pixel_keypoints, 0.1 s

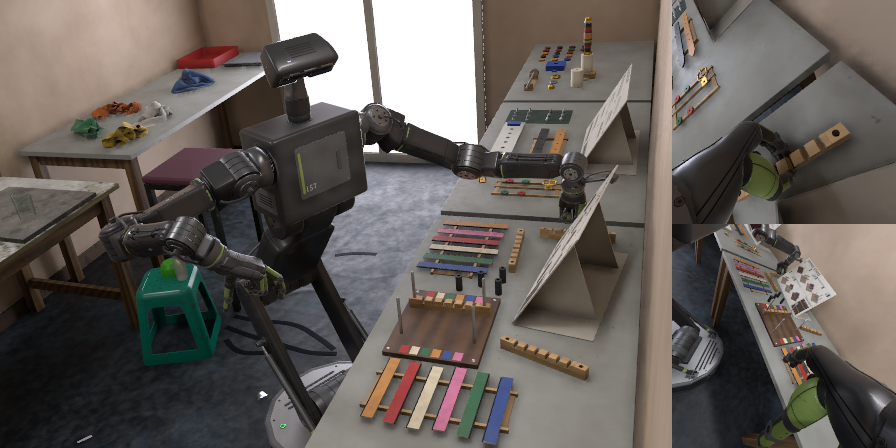R -180 164 1530, 13 88 46, 95 -24 20, 96, tips 15 -12 123, 24 105 124, 6 106 125, -10 41 66, -21 39 60. L 699 29 2037, -2 99 10, -38 8 -92, 13, tips 15 -33 123, 23 -61 125, 7 -61 124, -10 -41 62, -21 -40 56. Base. Camera 1051, -13 -88 -45

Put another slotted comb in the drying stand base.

R407540500t500500500i499500500m500500500r500500500l500500500 L741452500738514503739514497t504472488i497518493m499515493r500500497l500500498 B500500500
